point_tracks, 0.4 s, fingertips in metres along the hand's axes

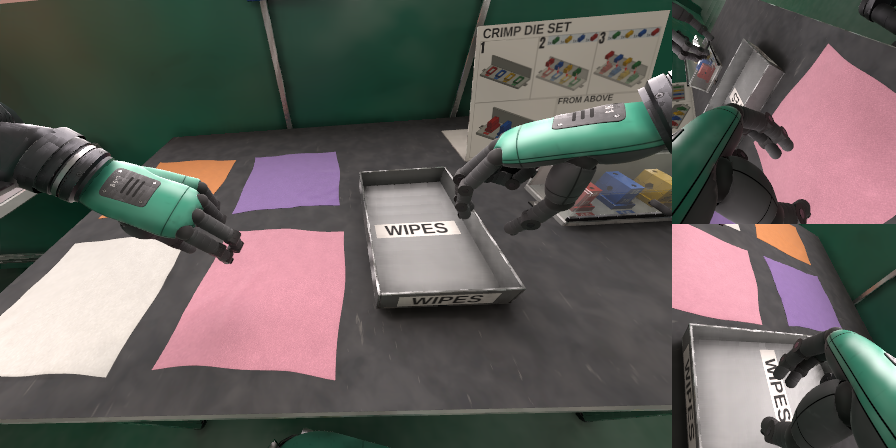R 190 -10 276, 0 65 76, -80 -45 39, 37, tips 15 21 124, 23 73 125, 6 73 126, -10 40 66, -22 39 60. L -182 36 319, 11 50 86, -98 -9 18, 49, tips 15 -14 124, 24 -79 126, 7 -79 125, -10 -41 66, -21 -39 60. Base. Head 12 28. Camera 339, -7 -70 -72
0: (565.5, 115.3, 0.185)
1: (515.6, 225.1, 0.264)
2: (465.7, 204.8, 0.287)
3 thumb: (0.015, 0.021, 0.124)
4 index: (0.023, 0.073, 0.125)
5 middle: (0.006, 0.073, 0.126)
6 ring: (-0.010, 0.040, 0.066)
7 little: (-0.022, 0.039, 0.060)
10: (132.6, 197.1, 0.216)
11: (185.8, 245.3, 0.325)
12: (228.7, 250.9, 0.312)
13 thumb: (0.015, -0.014, 0.124)
14 index: (0.024, -0.079, 0.126)
15 middle: (0.007, -0.079, 0.125)
16 ring: (-0.010, -0.041, 0.066)
17 little: (-0.021, -0.039, 0.060)
base: (0.000, 0.000, 0.000)
head: (0.210, 0.488)

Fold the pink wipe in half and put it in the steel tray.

0: (474.6, 148.9, 0.180)
1: (459.8, 252.3, 0.257)
2: (401.1, 228.9, 0.282)
3 thumb: (0.015, 0.014, 0.124)
4 index: (0.023, 0.080, 0.125)
5 middle: (0.006, 0.078, 0.126)
7 little: (-0.021, 0.039, 0.060)
10: (172.3, 182.6, 0.244)
11: (206.5, 236.9, 0.348)
12: (248.0, 240.2, 0.336)
13 thumb: (0.016, -0.014, 0.124)
